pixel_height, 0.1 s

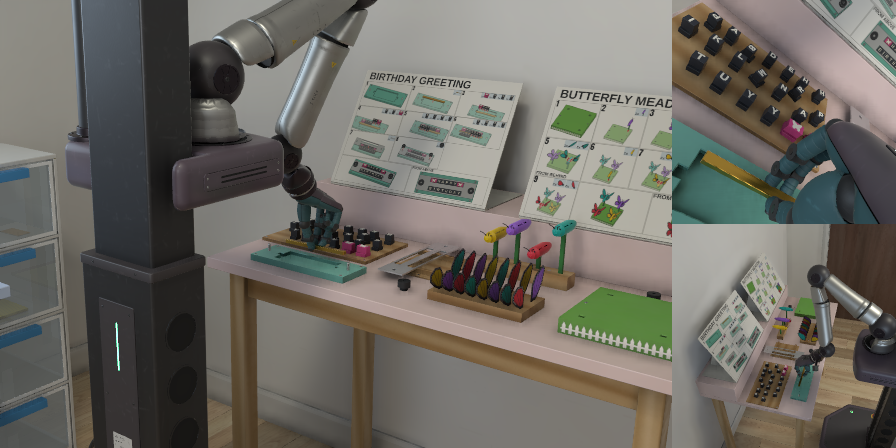R -34 538 1775, 1 100 0, 65 0 76, 5, tips 16 35 124, 25 54 126, 6 56 125, -10 43 56, -22 42 51. Base. Camera 589, 0 27 96, 100 -2 0

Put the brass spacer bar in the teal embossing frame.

R308242050500492500495t503518493i497490496m499493496r500500500l501499500 B500500500
